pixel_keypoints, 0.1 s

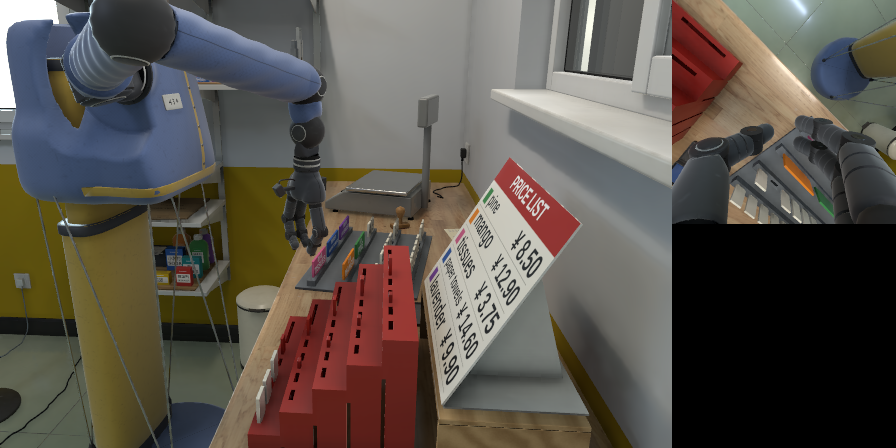R -70 44 1300, -3 93 35, -57 -31 76, 26, tips 0 -25 176, 15 23 178, -15 24 178. Base. Camera 586, -1 -95 -30

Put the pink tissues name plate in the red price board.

R473452521478528522465519518t500500500i500499500m500500500 B500500500
